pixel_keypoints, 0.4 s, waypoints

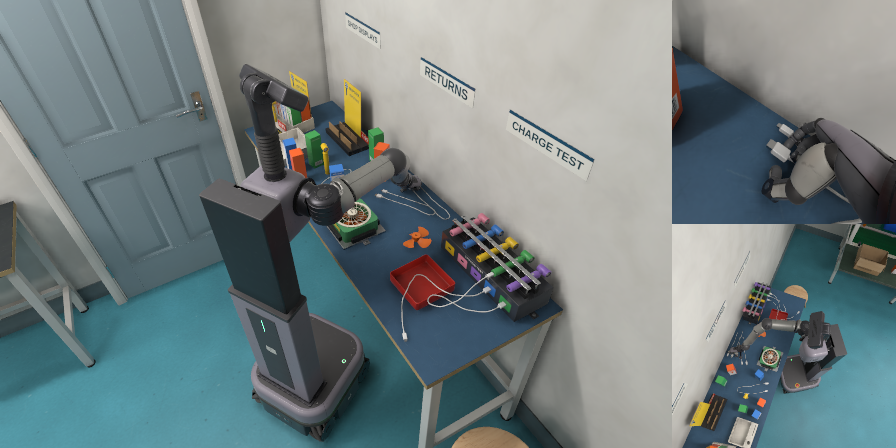R 310 -148 1959, -8 46 88, 90 -35 26, 16, tips 14 19 90, 14 60 91, 5 37 62, -8 34 56. Base. Camera 1260, -9 -72 -69

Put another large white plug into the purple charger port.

R578423500569449500574446499t501505500i500495500m500500500r500500500
